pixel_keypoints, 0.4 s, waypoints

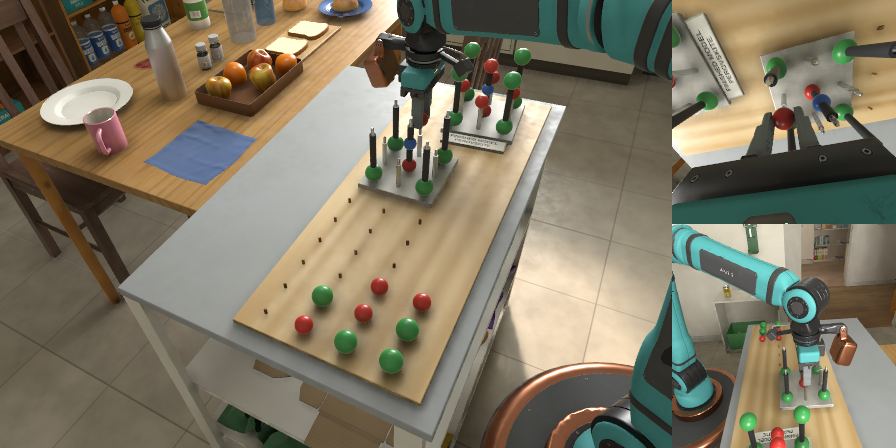R 172 -215 1026, 7 72 69, -48 64 -61, 28. Camera 689, -7 -72 -69

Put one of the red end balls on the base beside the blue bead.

R586264507587339504580353510
